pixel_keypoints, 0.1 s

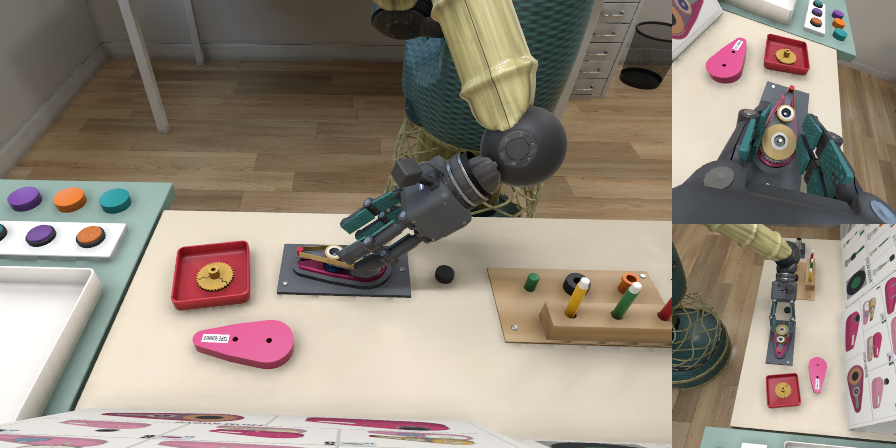R 34 25 628, -73 47 50, 5 -69 72, 44. Camera 1311, -1 -72 -69

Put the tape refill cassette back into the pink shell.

R598462504524552509525507498
